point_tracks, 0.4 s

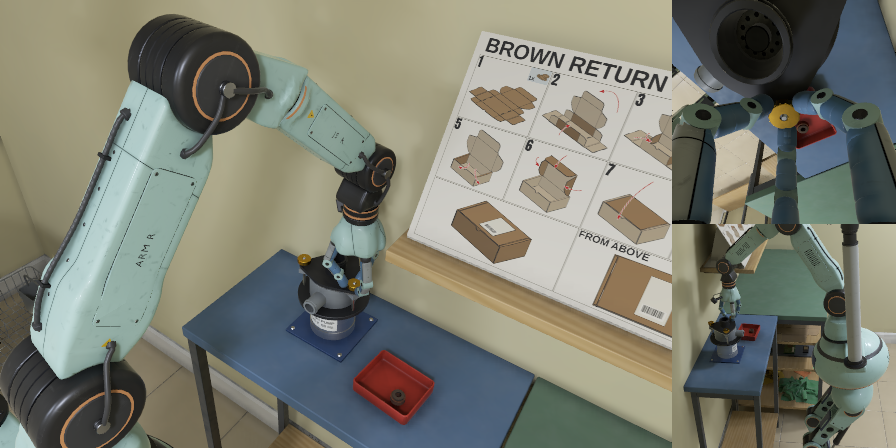R 34 108 973, -4 81 59, 98 15 -14, 21, tips 0 -19 146, 17 7 146, -14 12 146. Base. Camera 834, 4 -80 -59
0: (358.0, 229.2, 0.902)
1: (342.6, 279.7, 0.975)
2: (364.7, 283.5, 0.970)
3: (0.000, -0.019, 0.146)
4: (0.017, 0.007, 0.146)
5: (-0.014, 0.012, 0.146)
base: (0.000, 0.000, 0.000)

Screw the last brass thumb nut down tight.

0: (358.1, 228.9, 0.902)
1: (336.1, 278.2, 0.977)
2: (371.3, 284.4, 0.968)
3: (0.000, -0.030, 0.146)
4: (0.027, 0.015, 0.146)
5: (-0.027, 0.016, 0.146)
